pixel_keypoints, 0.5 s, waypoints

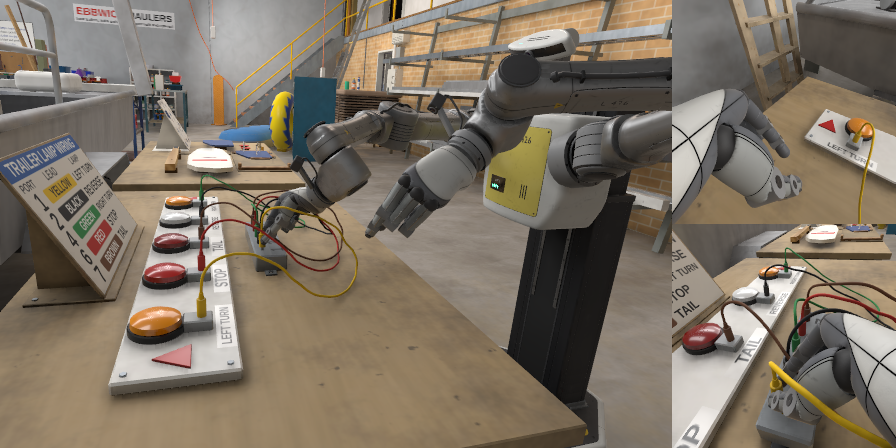R -149 26 948, -62 79 4, -29 -27 92, 1, tips 17 38 134, 17 62 136, 7 49 67, -11 46 60. L 61 2 637, -59 67 46, 41 -24 88, 13, tips 15 -30 135, 16 -71 135, 7 -47 80, -11 -43 71. Base. Camera 370, 5 -96 -29

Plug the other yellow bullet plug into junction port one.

R463454501430522504428520498t503525490i505475489m500500500r500499500 L599408500544497497538505503i500500500m500500500r500500500
